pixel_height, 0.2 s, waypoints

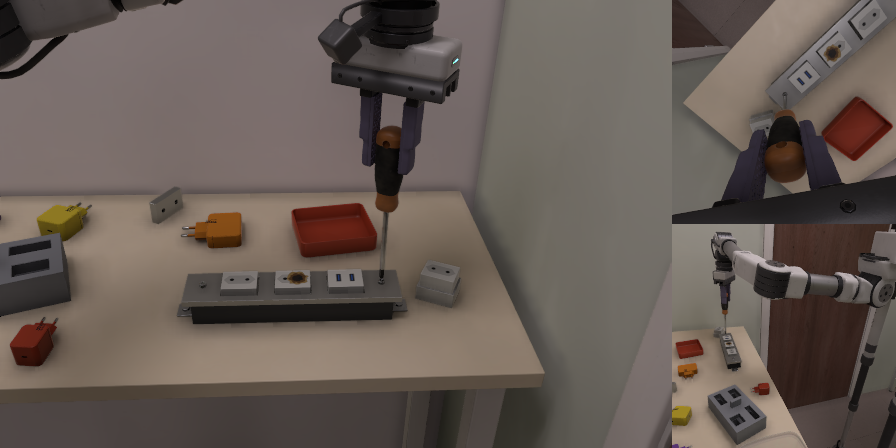R 58 273 571, -1 100 0, -89 -1 45, 28. Base. Camera 474, 1 53 85, 100 -2 0

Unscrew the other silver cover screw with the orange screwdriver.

R386154202500575500490 B500500500
